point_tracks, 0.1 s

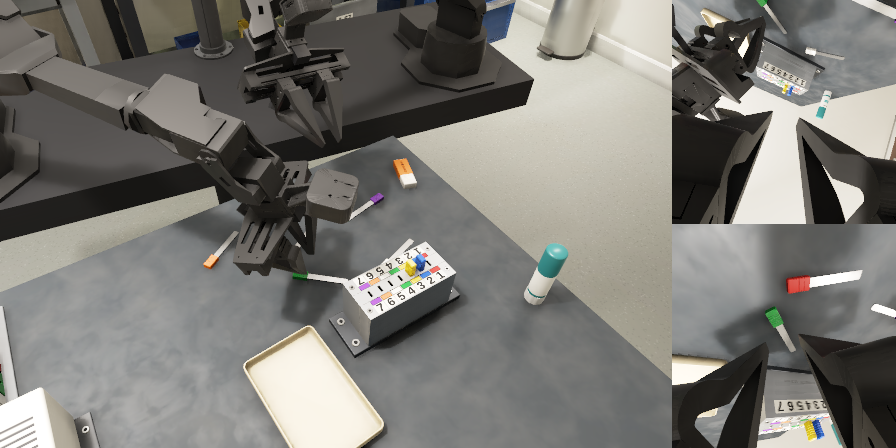R -39 45 624, 36 62 70, 28 -79 55, 30. L -9 -113 609, 48 86 -18, 80 -34 50, 24. Camera 534, -1 -68 -74
0: (261.6, 197.0, 0.540)
1: (298.8, 274.3, 0.610)
2: (311.0, 242.3, 0.638)
10: (283.8, 56.6, 0.630)
11: (341.3, 128.7, 0.619)
12: (313.1, 137.3, 0.598)

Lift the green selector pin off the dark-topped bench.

0: (268.3, 194.1, 0.548)
1: (304.8, 274.5, 0.612)
2: (313.1, 244.1, 0.644)
10: (274.3, 45.4, 0.640)
11: (331.0, 115.8, 0.628)
12: (303.0, 123.5, 0.606)
